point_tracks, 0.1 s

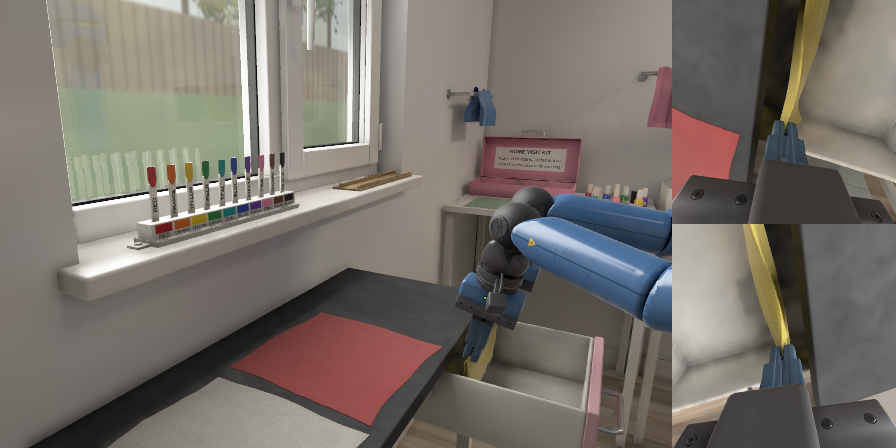R 320 176 934, -18 93 33, -85 -32 43, 3. L 228 211 781, -19 93 32, 85 32 -42, 2. Base. Camera 1163, 0 -97 -23
0: (514.0, 256.8, 0.895)
1: (501.3, 313.6, 0.929)
2: (490.0, 309.1, 0.939)
10: (494.1, 286.3, 0.742)
11: (478.7, 352.9, 0.776)
12: (465.8, 347.0, 0.785)
base: (0.000, 0.000, 0.000)

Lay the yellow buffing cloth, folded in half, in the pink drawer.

0: (515.7, 263.7, 0.896)
1: (502.3, 320.0, 0.931)
2: (492.4, 315.9, 0.939)
10: (495.3, 294.3, 0.743)
11: (480.1, 360.4, 0.777)
12: (468.5, 355.1, 0.786)
